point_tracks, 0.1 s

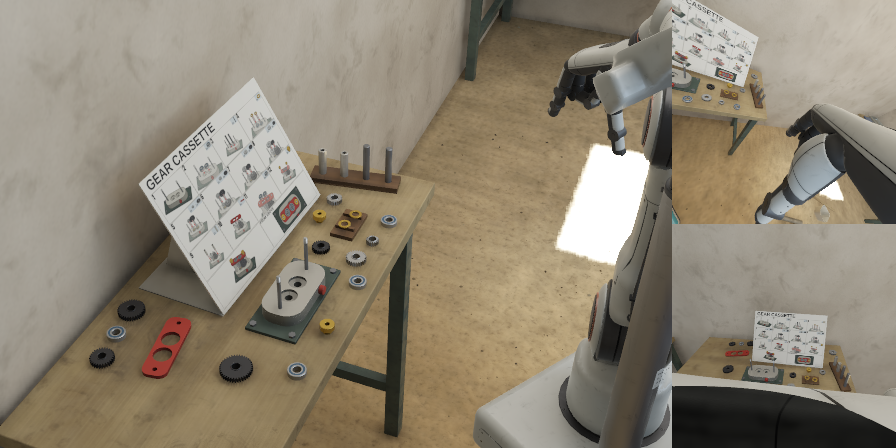R 451 -179 1722, 1 78 62, -57 -51 65, 97, tips 21 -16 175, 22 143 178, 9 62 105, -14 56 98, -30 55 86. Base. Camera 1246, -1 -79 -62
0: (594.3, 65.7, 1.648)
1: (607.9, 138.9, 1.684)
2: (560.1, 110.5, 1.760)
3: (0.021, -0.016, 0.175)
4: (0.022, 0.143, 0.178)
5: (0.009, 0.062, 0.105)
6: (-0.014, 0.056, 0.098)
7: (-0.030, 0.055, 0.086)
base: (0.000, 0.000, 0.000)

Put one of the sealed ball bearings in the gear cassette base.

0: (593.8, 65.7, 1.649)
1: (607.5, 138.9, 1.685)
2: (559.7, 110.7, 1.761)
3: (0.021, -0.015, 0.175)
4: (0.022, 0.148, 0.176)
5: (0.009, 0.062, 0.106)
6: (-0.014, 0.056, 0.095)
7: (-0.029, 0.055, 0.085)
base: (0.033, -0.008, 0.000)
